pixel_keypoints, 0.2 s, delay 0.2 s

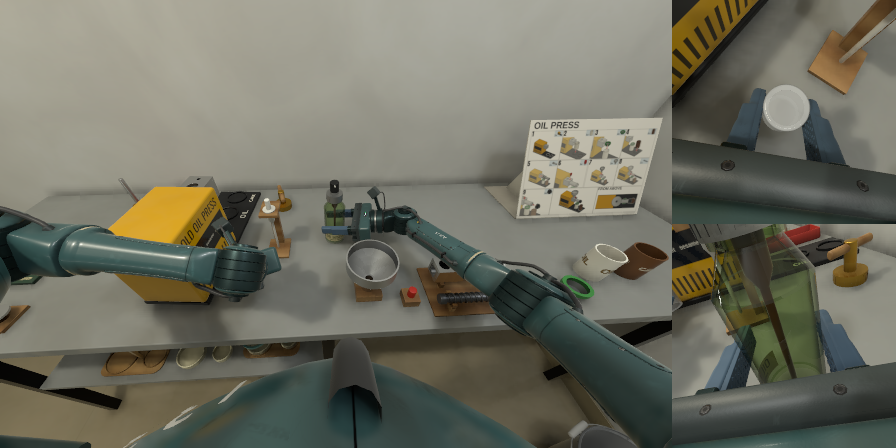R -21 -6 642, -97 1 24, 17 -66 73, 57. L -189 97 516, -26 16 95, 91 -28 30, 35. Base. Head 3 43. Camera 490, 0 -74 -68

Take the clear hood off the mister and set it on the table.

R534498509490511517494488505 L412585570420577544412581563
